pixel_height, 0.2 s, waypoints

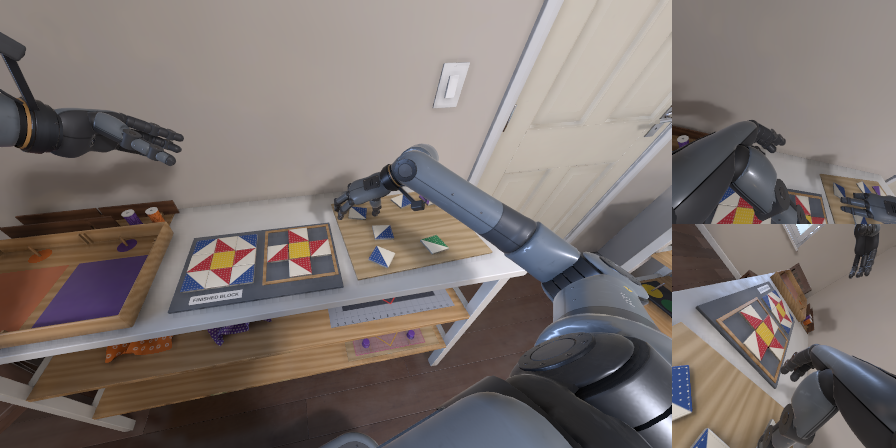R 61 440 523, -9 94 34, -99 -7 -8, 83, tips 17 -3 124, 28 96 125, 6 97 125, -13 40 67. L -290 192 399, 77 58 25, 41 -17 -89, 96, tips 17 13 122, 29 -106 124, 6 -107 125, -18 -107 121. Camera 530, 0 68 73, 100 0 0

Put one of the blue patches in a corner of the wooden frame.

R374212086498503496501t500500500i500500500m500500500r500500500 L169149338500500500500
